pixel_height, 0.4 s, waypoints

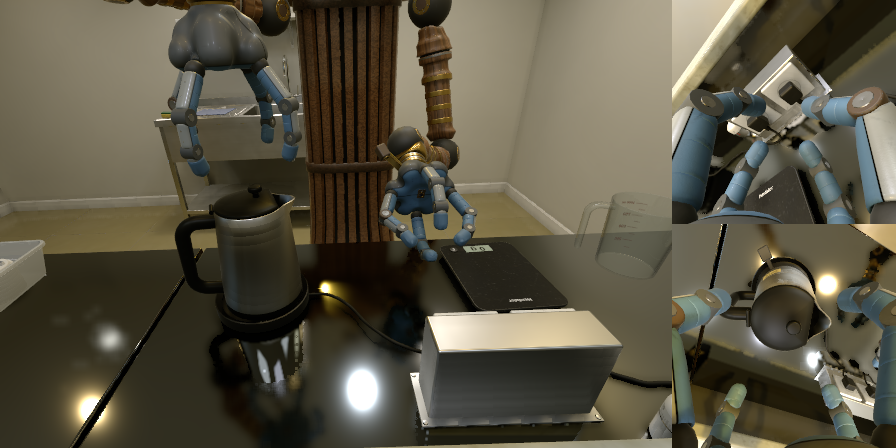R -155 125 504, 0 100 0, 94 0 -34, 150, tips 0 -84 179, 85 0 179, 0 85 179, -85 0 179. L 155 287 484, 2 31 -95, -100 -2 -2, 60, tips 0 39 178, 40 0 179, 0 -40 178, -40 0 179. Camera 431, -2 47 88, 100 4 0

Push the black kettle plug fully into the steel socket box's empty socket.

done
